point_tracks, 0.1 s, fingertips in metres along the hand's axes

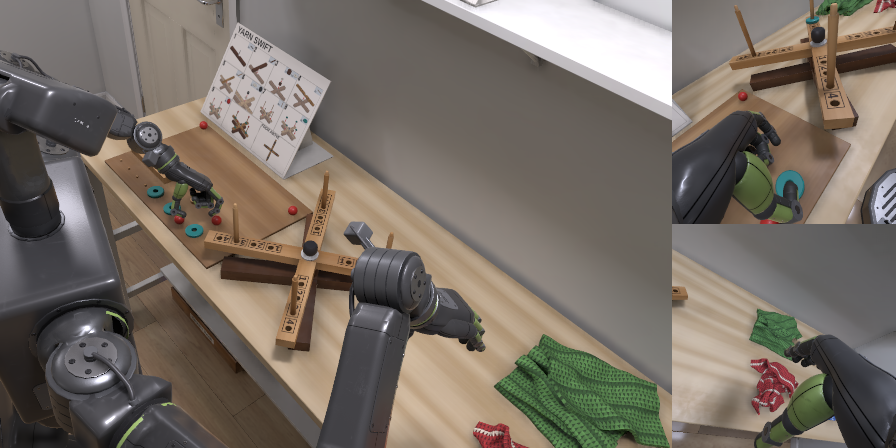R 126 168 809, -9 73 67, 89 -24 39, 96, tips 15 -12 123, 21 106 124, 4 106 125, -13 107 122, -28 104 102. L -333 -15 1394, 0 94 34, -98 7 -20, 32, tips 15 -14 108, 16 -79 110, 6 -44 74, -9 -40 66, -21 -39 60. Base. Camera 1023, 9 -73 -67
0: (443.9, 286.5, 0.728)
1: (389.6, 357.0, 0.786)
2: (458.3, 330.0, 0.831)
3 thumb: (0.015, -0.012, 0.123)
4 index: (0.021, 0.106, 0.124)
5 middle: (0.004, 0.106, 0.125)
6 ring: (-0.013, 0.107, 0.122)
7 little: (-0.028, 0.104, 0.102)
10: (192.9, 168.2, 1.353)
11: (185.6, 217.4, 1.389)
12: (207.9, 216.0, 1.399)
13 thumb: (0.015, -0.014, 0.108)
14 index: (0.016, -0.079, 0.110)
15 middle: (0.006, -0.044, 0.074)
16 ring: (-0.009, -0.040, 0.066)
17 little: (-0.021, -0.039, 0.060)
base: (0.000, 0.000, 0.000)

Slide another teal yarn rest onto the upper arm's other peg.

0: (443.9, 286.5, 0.728)
1: (389.5, 357.0, 0.786)
2: (458.3, 330.0, 0.831)
10: (188.1, 169.7, 1.360)
11: (180.9, 218.5, 1.396)
12: (203.1, 217.2, 1.406)
15 middle: (0.006, -0.044, 0.073)
16 ring: (-0.010, -0.040, 0.065)
